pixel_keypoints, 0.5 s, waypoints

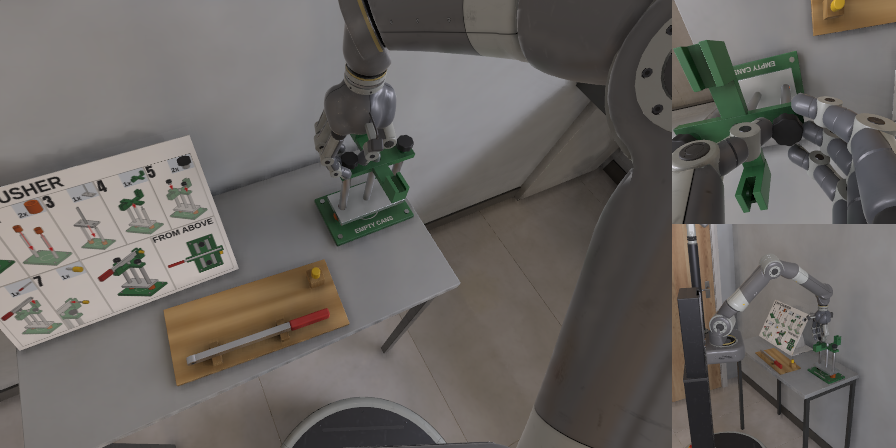R 29 -124 737, -7 49 87, -99 10 -13, 28, tips 0 -23 175, 30 16 176, 0 28 178, -30 16 176. Base. Camera 804, 7 -49 -87

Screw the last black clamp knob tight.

R521328498519408487508391511t500506498i500503501m500492498r500502501 B500500500
